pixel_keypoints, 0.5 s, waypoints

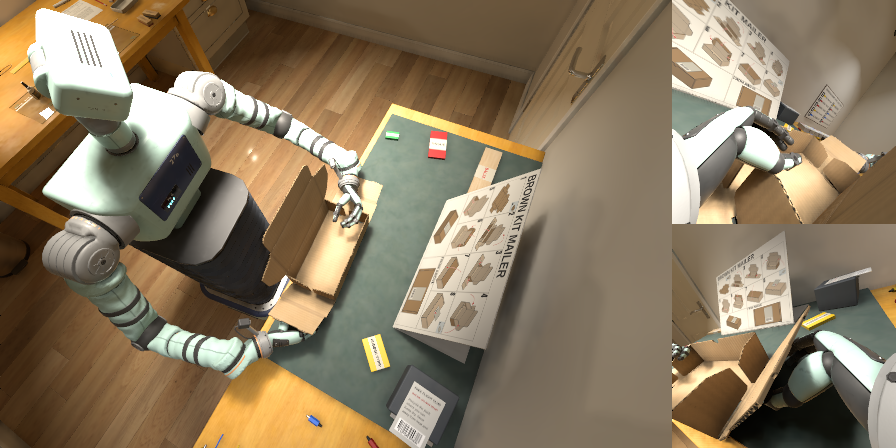R -83 233 838, 39 -60 70, 92 34 -22, 49, tips 12 8 104, 18 70 106, 3 70 106. L 12 -8 901, -56 80 -21, -79 -44 42, 14, tips 14 -26 105, 18 -52 105, 4 -53 105. Base. Camera 1734, -7 -42 -91

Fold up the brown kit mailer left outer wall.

R445660488462600492482612480i500500500m500500500 L526448509497490508509500505t496503500m499500501 B500500500
